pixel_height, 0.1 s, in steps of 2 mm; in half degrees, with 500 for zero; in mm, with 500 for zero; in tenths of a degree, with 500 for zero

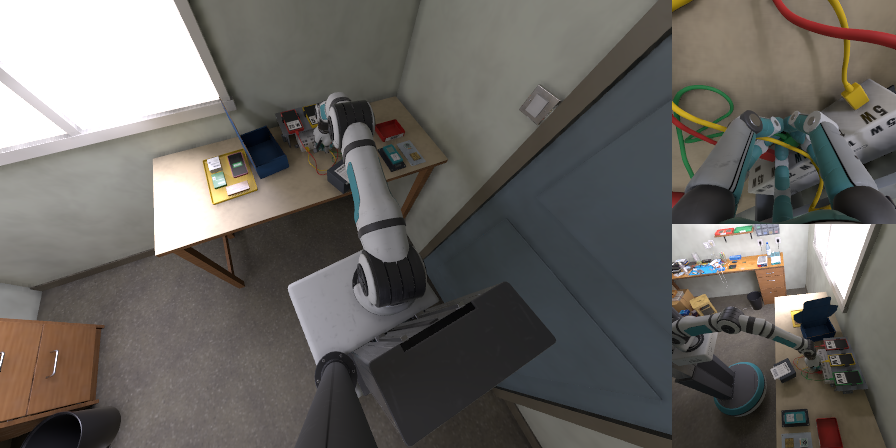R -57 819 864, -6 96 26, -22 -27 94, 15, tips 0 -11 144, 10 -5 144, 11 6 145, -16 16 144, -10 -5 144. Base. Camera 1696, 0 89 46, 100 0 0

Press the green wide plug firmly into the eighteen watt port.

R323146439500500500486t500506496i491505494m488493493r509494496l510505494 B500500500
